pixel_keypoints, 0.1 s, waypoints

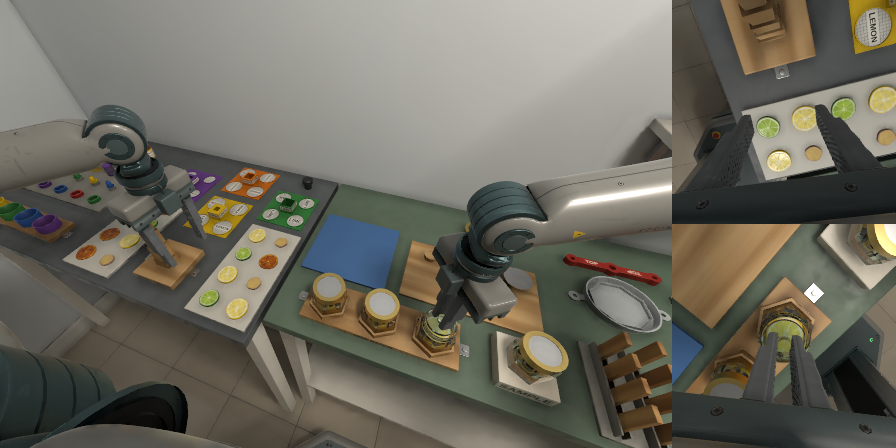R 201 175 512, 0 70 71, 24 69 -68, 15. L -327 49 592, 0 70 71, 44 -64 63, 74. Base. Head 20 45. Camera 585, 0 -70 -71

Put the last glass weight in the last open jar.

R625587512601629505608651512 L325470500366511499332555500 B500500500 E497499
